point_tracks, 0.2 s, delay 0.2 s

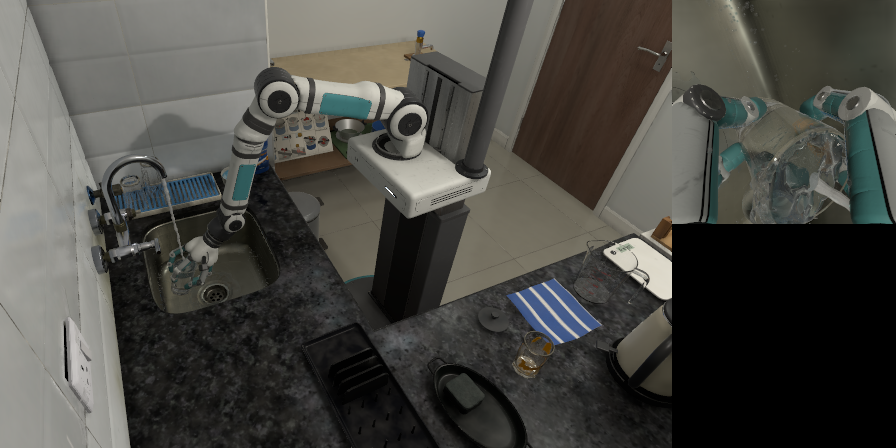R -473 161 1379, -65 72 24, -60 -68 42, 55, tips 0 -37 145, 34 -12 144, 18 29 144, -21 29 145, -42 -13 146. Base. Camera 1804, 5 -75 -66
0: (204.0, 247.8, 1.350)
1: (186.9, 284.4, 1.363)
2: (175.7, 266.4, 1.395)
3: (0.000, -0.037, 0.145)
4: (0.034, -0.012, 0.144)
5: (0.018, 0.029, 0.144)
6: (-0.021, 0.029, 0.145)
7: (-0.042, -0.013, 0.146)
base: (0.000, 0.000, 0.000)

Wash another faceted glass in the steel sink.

0: (204.0, 247.6, 1.350)
1: (185.7, 282.3, 1.366)
2: (176.8, 268.0, 1.391)
3: (0.000, -0.009, 0.132)
4: (0.000, 0.000, 0.125)
5: (-0.001, -0.001, 0.125)
6: (0.001, -0.002, 0.124)
7: (-0.002, 0.000, 0.126)
